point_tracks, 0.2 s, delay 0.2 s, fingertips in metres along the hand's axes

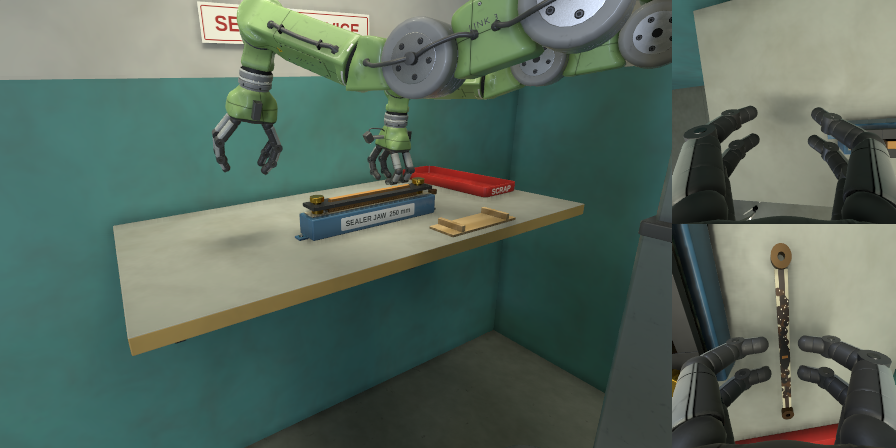R 139 -112 1041, -7 91 40, -50 -38 78, 28, tips 18 -22 131, 18 22 131, -18 22 131, -18 -22 131. L -183 -123 779, -24 84 48, 91 1 42, 60, tips 18 38 147, 18 -38 146, -18 -38 147, -18 38 146. Base. Camera 288, -4 -95 -32
0: (392.7, 136.1, 0.992)
1: (392.6, 183.8, 1.022)
2: (381.6, 178.4, 1.059)
3 thumb: (0.018, -0.022, 0.131)
4 index: (0.018, 0.022, 0.131)
5 middle: (-0.018, 0.022, 0.131)
6 ring: (-0.018, -0.022, 0.131)
10: (251.5, 102.1, 0.721)
11: (263.2, 163.1, 0.796)
12: (223.2, 160.0, 0.762)
13 thumb: (0.018, 0.038, 0.147)
14 index: (0.018, -0.038, 0.146)
15 middle: (-0.018, -0.038, 0.147)
16 ring: (-0.018, 0.038, 0.146)
base: (0.000, 0.000, 0.000)

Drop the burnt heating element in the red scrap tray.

0: (394.6, 151.5, 1.036)
1: (399.5, 196.9, 1.055)
2: (388.4, 193.3, 1.095)
5 middle: (-0.018, 0.022, 0.130)
6 ring: (-0.018, -0.022, 0.130)
10: (251.4, 102.3, 0.722)
11: (263.1, 163.2, 0.797)
12: (223.1, 160.1, 0.763)
